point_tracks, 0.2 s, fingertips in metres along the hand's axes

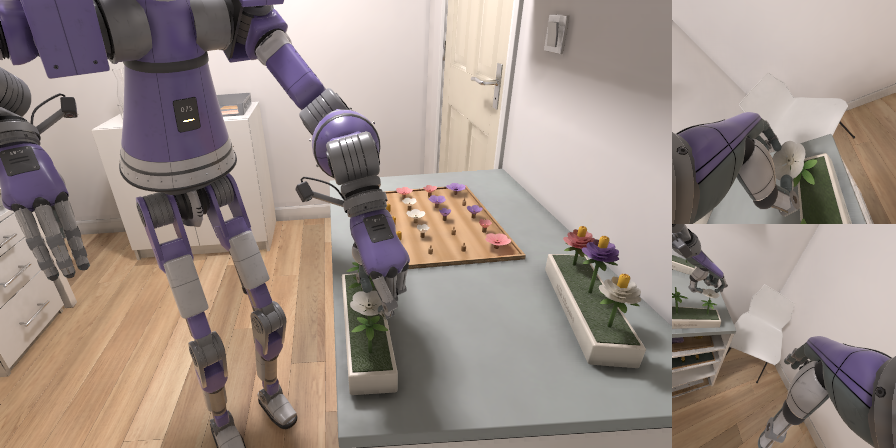R -359 29 566, 6 88 47, 61 34 -72, 96, tips 15 -12 123, 21 106 124, 4 106 125, -13 107 122. L 59 121 629, 7 88 47, -34 -42 84, 25, tips 16 -20 106, 17 -75 108, 7 -44 66, -10 -41 59. Base. Camera 542, -6 -88 -47
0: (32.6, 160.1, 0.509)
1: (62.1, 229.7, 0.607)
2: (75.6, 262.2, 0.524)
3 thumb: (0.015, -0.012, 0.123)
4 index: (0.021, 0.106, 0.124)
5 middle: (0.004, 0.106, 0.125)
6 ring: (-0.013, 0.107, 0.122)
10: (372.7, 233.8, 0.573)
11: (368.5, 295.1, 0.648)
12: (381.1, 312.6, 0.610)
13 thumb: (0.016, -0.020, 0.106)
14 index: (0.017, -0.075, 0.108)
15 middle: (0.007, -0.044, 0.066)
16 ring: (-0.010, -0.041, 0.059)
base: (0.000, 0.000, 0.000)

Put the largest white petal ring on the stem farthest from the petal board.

10: (372.3, 236.9, 0.575)
11: (370.2, 300.3, 0.644)
12: (378.5, 312.0, 0.619)
13 thumb: (0.016, -0.022, 0.106)
14 index: (0.017, -0.071, 0.107)
